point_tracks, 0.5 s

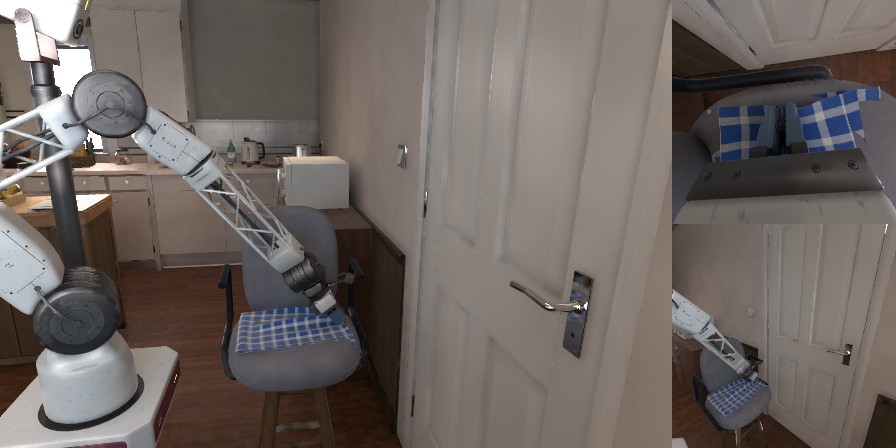R 10 283 1223, 56 77 31, 20 24 -95, 9. Camera 1329, 1 -97 -25
0: (315.6, 288.3, 1.185)
1: (337.4, 314.6, 1.236)
2: (339.4, 319.1, 1.209)

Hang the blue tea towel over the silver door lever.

0: (315.5, 269.6, 1.170)
1: (337.8, 297.5, 1.218)
2: (339.4, 300.7, 1.197)
